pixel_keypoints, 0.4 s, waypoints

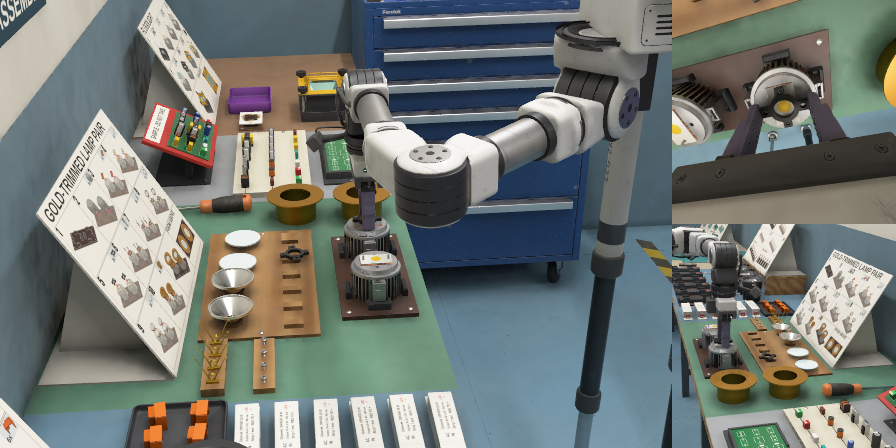R 53 -16 1554, 3 90 44, -7 -44 90, 53. Base. Camera 741, -2 -90 -43

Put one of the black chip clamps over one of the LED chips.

R528389500532503496528470504 B499500500
